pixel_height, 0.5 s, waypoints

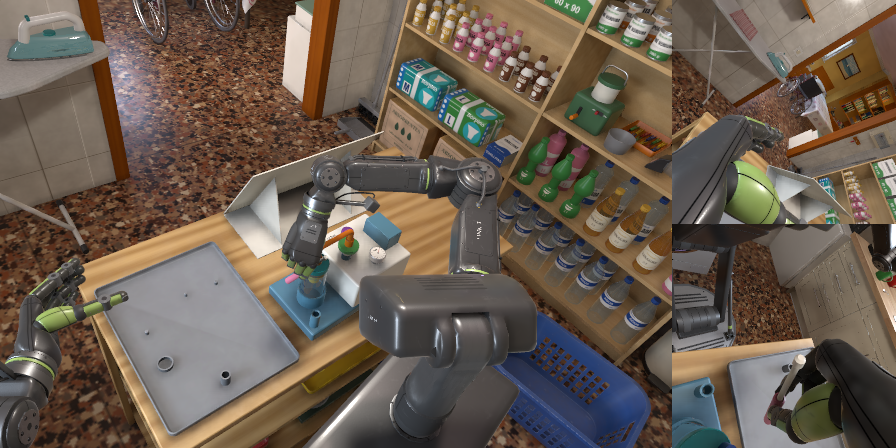R 55 831 672, -12 98 14, -16 12 -98, 1, tips 16 36 124, 16 59 125, 6 45 63, -10 42 56, -22 42 51. L -260 628 448, 60 0 80, 78 -25 -58, 96, tips 15 12 123, 21 -106 124, 4 -106 125, -13 -107 122, -28 -104 102. Base. Camera 1060, 11 71 70, 99 -15 0

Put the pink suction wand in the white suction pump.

R315281192490461446499t502517494i502484494m500500500r500500500l501500500 L094281432 B500500500
